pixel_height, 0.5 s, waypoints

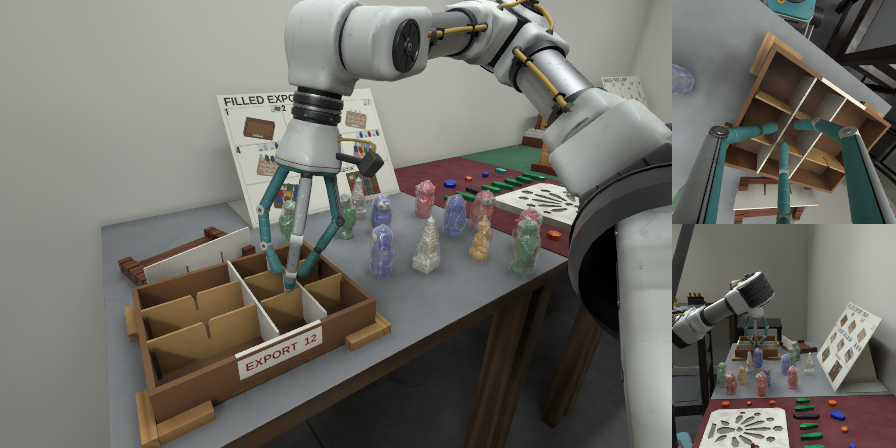R -63 257 408, -19 98 -10, -83 -21 -52, 29, tips 0 -18 199, 21 12 200, -19 11 200. Base. Camera 320, 0 41 91, 100 1 0

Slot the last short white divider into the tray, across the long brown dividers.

R231221115500583495498t500497501i497498500m501500499 B500500500
